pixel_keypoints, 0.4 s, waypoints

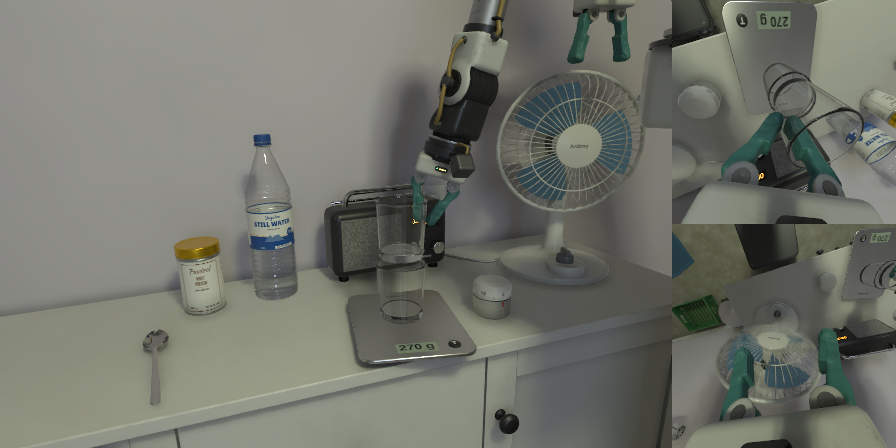R 408 -263 671, 6 96 26, -96 12 -25, 72. L 139 -14 673, -24 92 32, -94 -30 15, 3. Camera 360, -5 -96 -26

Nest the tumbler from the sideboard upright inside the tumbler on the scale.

R769128499784245499736247499 L613376500582485502593490503
